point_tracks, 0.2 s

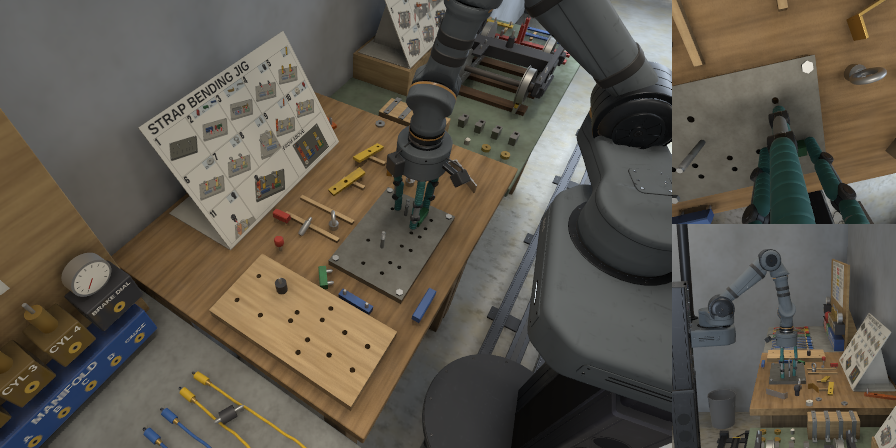R 167 -29 930, 2 64 77, 5 -77 63, 54. Base. Camera 741, -2 -63 -77
0: (418.6, 169.6, 0.838)
1: (412.6, 222.9, 0.907)
2: (410.5, 197.5, 0.954)
base: (0.000, 0.000, 0.000)

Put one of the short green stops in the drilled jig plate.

0: (418.2, 171.3, 0.841)
1: (412.1, 222.5, 0.913)
2: (410.4, 200.4, 0.954)
